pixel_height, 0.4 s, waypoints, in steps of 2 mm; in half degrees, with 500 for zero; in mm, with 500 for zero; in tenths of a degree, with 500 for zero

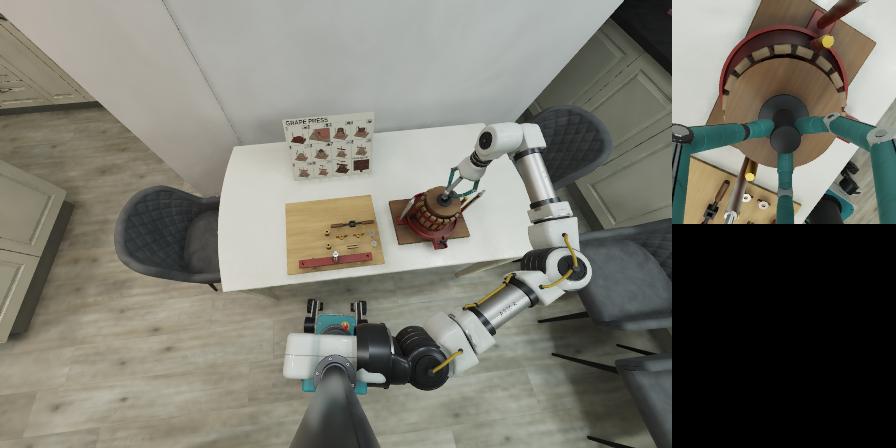R 440 768 450, 0 100 -1, 10 -1 -100, 21, tips 0 -16 198, 16 9 199, -14 9 198. Base. Camera 1771, -1 92 39, 100 1 0

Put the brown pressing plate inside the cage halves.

R440202465500500500510t500527490i460477478m538480479 B500500500
